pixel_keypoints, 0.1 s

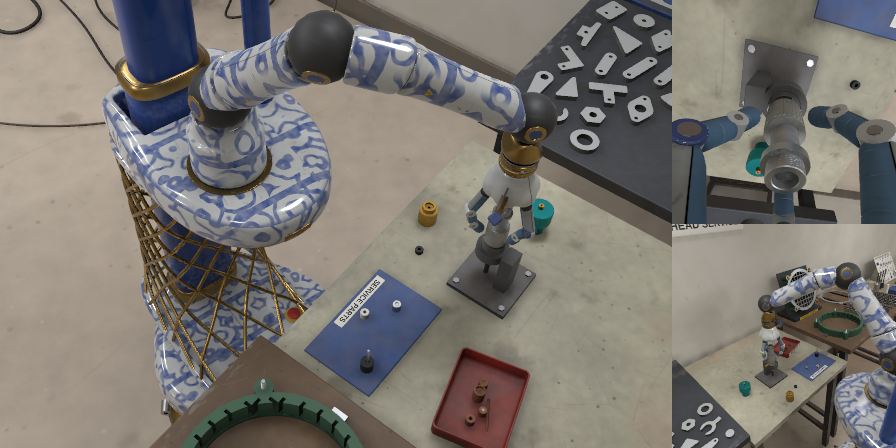R 279 1 1363, -2 62 79, -57 -65 50, 50, tips 0 -33 146, 29 17 146, -29 16 147. Base. Camera 1213, 2 -62 -78

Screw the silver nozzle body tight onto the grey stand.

R675430500674519501649482499t500503500i498499500m504498500 B500500500
